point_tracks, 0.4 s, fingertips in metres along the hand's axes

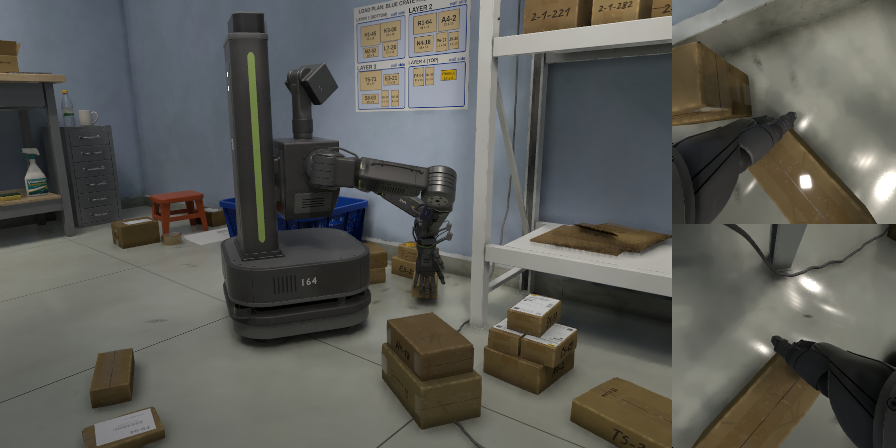R 327 184 1740, 15 52 84, -9 85 -51, 24, tips 58 73 73, 27 107 93, 5 113 99, -17 107 94, -38 91 81. L 343 166 1822, -15 85 -51, -18 -53 -83, 26, tips 58 -74 73, 27 -109 92, 5 -115 98, -17 -109 93, -38 -93 80. Base. Camera 673, -3 -97 -22
0: (429.0, 260.0, 1.639)
1: (428.6, 270.1, 1.752)
2: (428.6, 281.6, 1.729)
3 thumb: (0.058, 0.073, 0.073)
4 index: (0.027, 0.107, 0.093)
5 middle: (0.005, 0.113, 0.099)
6 ring: (-0.017, 0.107, 0.094)
7 little: (-0.038, 0.091, 0.081)
10: (430.3, 240.0, 1.884)
11: (428.6, 265.4, 1.803)
12: (428.9, 271.2, 1.841)
13 thumb: (0.058, -0.074, 0.073)
14 index: (0.027, -0.109, 0.092)
15 middle: (0.005, -0.115, 0.098)
16 ring: (-0.017, -0.109, 0.093)
17 little: (-0.038, -0.093, 0.080)
base: (0.000, 0.000, 0.000)

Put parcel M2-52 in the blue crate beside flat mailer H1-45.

0: (429.3, 229.1, 1.619)
1: (428.9, 241.3, 1.731)
2: (428.9, 251.7, 1.710)
4 index: (0.026, 0.101, 0.097)
5 middle: (0.005, 0.112, 0.100)
6 ring: (-0.017, 0.105, 0.096)
7 little: (-0.037, 0.086, 0.084)
10: (430.9, 213.2, 1.858)
11: (429.2, 237.8, 1.778)
12: (429.5, 243.8, 1.812)
13 thumb: (0.058, -0.073, 0.073)
14 index: (0.026, -0.102, 0.097)
15 middle: (0.005, -0.113, 0.100)
16 ring: (-0.017, -0.104, 0.096)
17 little: (-0.037, -0.085, 0.085)
